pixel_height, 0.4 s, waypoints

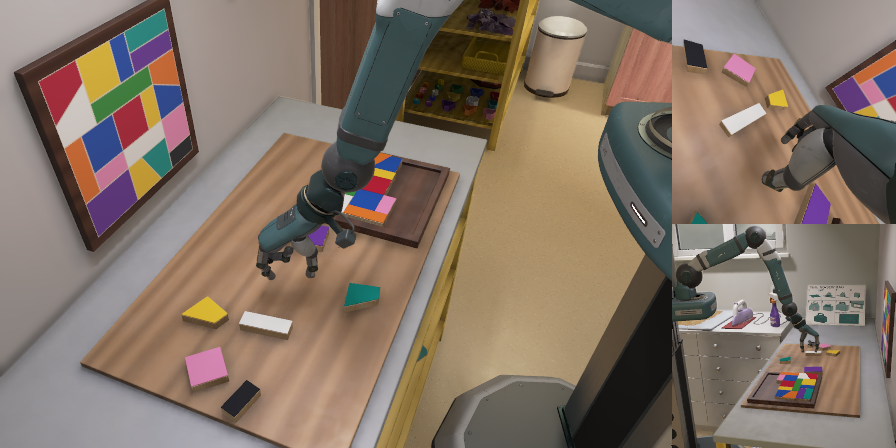R -76 675 639, 9 99 5, -100 9 1, 32, tips 15 14 125, 15 80 126, 6 43 74. Base. Camera 746, 0 66 75, 100 0 0

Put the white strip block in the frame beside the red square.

R272299060526451515501t500500500i500500500m500500500 B500500500
